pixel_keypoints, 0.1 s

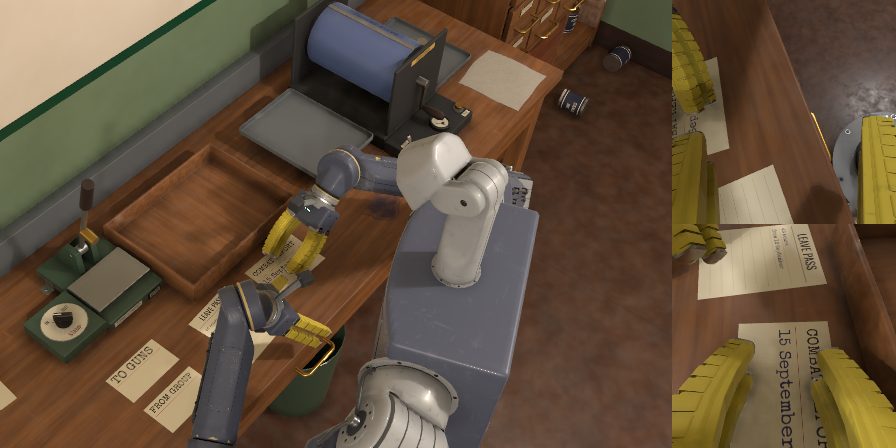R -115 81 1923, -54 83 13, -70 -53 48, 50. L -70 173 1802, 40 11 91, 63 69 -36, 110. Camera 1537, 8 -65 -75

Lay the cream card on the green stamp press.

R476490504456573505436547503
